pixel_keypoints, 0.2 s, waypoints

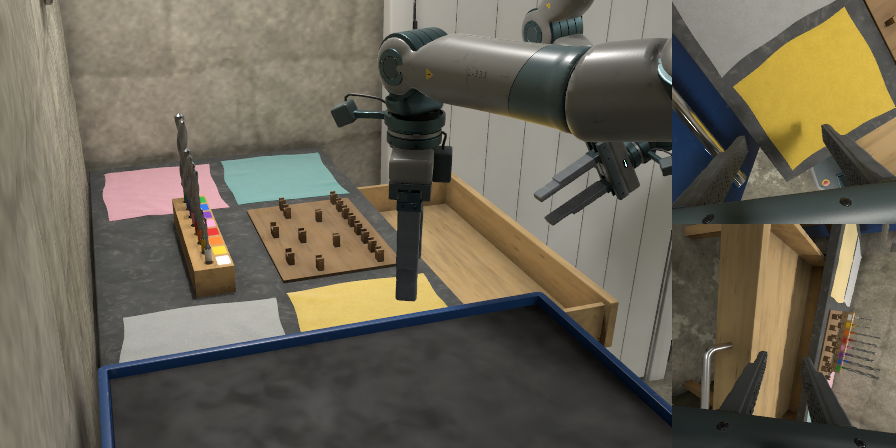R 383 -32 1391, -83 56 -2, -48 -73 -48, 46. L 91 55 964, 1 91 41, 15 -41 90, 101. Camera 1378, -1 -91 -41

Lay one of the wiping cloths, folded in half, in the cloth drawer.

R740419474694501477677458475 L576443501581546497563609505
